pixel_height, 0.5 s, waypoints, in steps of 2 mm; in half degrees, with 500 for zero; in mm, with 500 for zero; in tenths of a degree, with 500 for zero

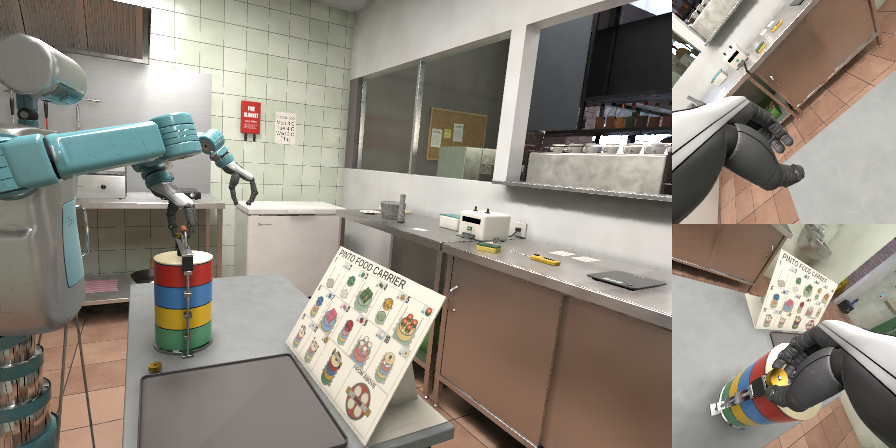R -409 222 1050, 0 100 0, 93 0 -37, 20, tips 15 29 124, 24 64 125, 6 64 125. L -314 161 1358, 0 100 0, -90 0 -44, 28, tips 15 -25 125, 21 -68 126, 4 -69 125. Base. Camera 1279, 1 16 99, 100 -6 0

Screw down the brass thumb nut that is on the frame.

R180232528500433501504t500498500i500503500m500502500 L242200559500500500501t500500500i500500500m500500500 B500500500
